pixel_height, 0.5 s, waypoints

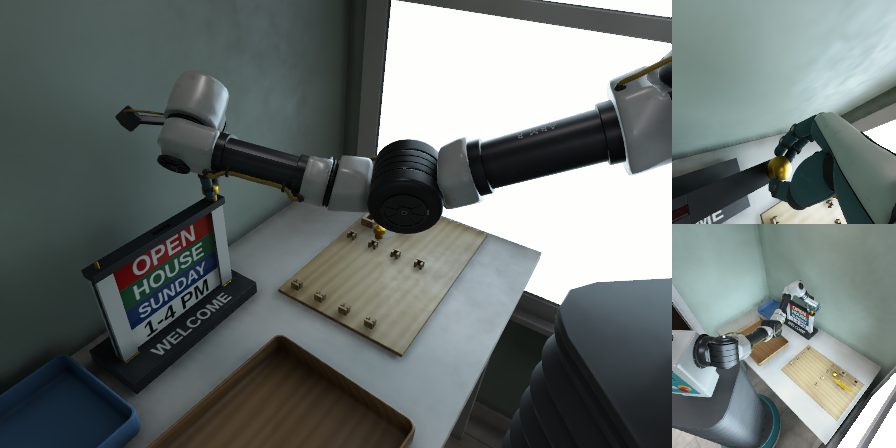R -213 442 723, 0 100 0, -15 0 99, 26, tips 13 26 125, 23 67 125, 6 66 125, -9 41 57, -22 41 52. Base. Camera 698, 2 58 81, 100 -3 0

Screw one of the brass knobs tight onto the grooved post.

R209186255499389499508t501496499i500504500m500504500r500498503l500500503 B500500500
